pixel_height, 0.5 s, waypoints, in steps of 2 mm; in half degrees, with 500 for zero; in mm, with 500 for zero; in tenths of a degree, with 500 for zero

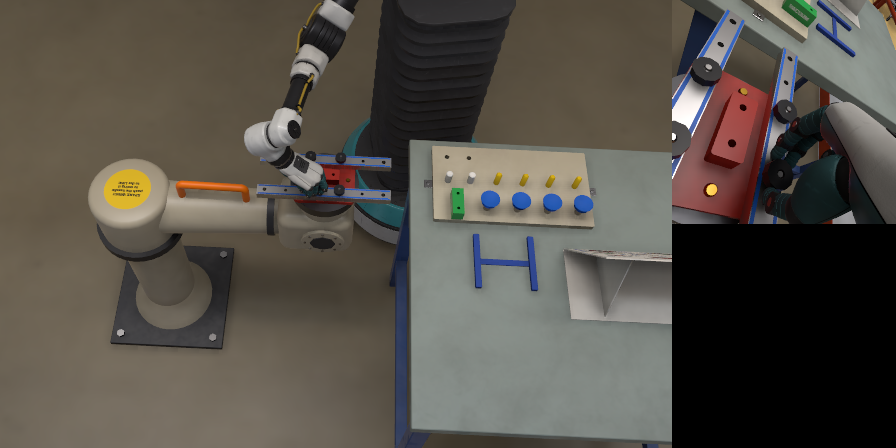R -35 1611 972, 0 100 0, 97 0 -26, 26, tips 15 26 124, 24 67 125, 7 66 125, -10 40 66, -21 39 59. Base. Camera 2524, 2 88 47, 100 -2 0

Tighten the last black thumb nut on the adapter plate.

R307186456500540500481t501515496i499492498m499494498r500500495l501501497 B500500500
